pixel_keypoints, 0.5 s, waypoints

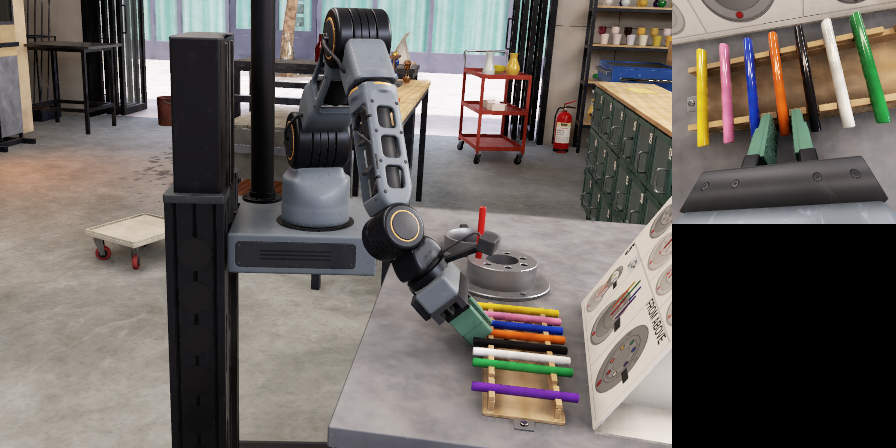R 207 152 1107, 67 74 8, -19 27 -94, 21. Base. Camera 1330, 3 -96 -28

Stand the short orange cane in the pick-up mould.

R586563500639649491639657509 B500500500
